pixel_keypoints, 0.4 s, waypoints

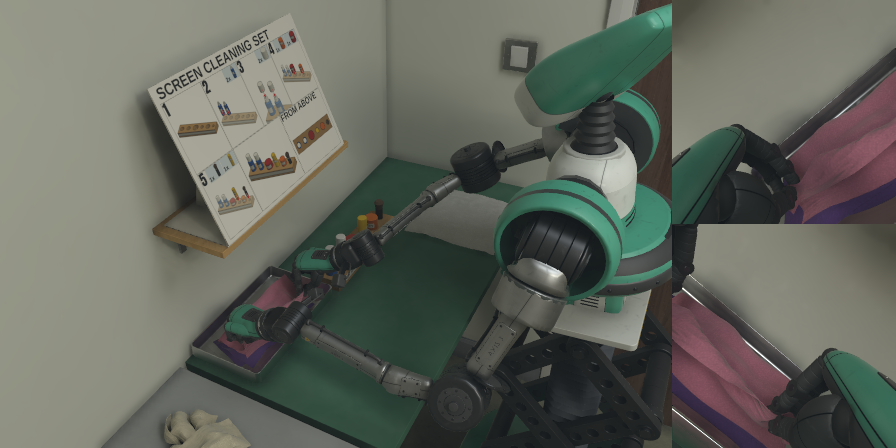R -80 155 1499, -25 72 65, -89 -43 13, 0, tips 15 40 125, 24 47 125, 6 47 126, -10 43 56, -22 41 51. L -191 246 1371, -20 67 72, 76 57 -31, 0, tips 16 -46 122, 24 -57 125, 6 -55 123, -10 -43 56, -22 -42 51. Base. Camera 1029, -5 -82 -57

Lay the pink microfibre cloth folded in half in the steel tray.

R473547507466603506458597506t503525490i496490496m499491494r500500500l501499501 L413624509410675508403667508t501488495i497509497m500506497r500501500l501501501 B500500500
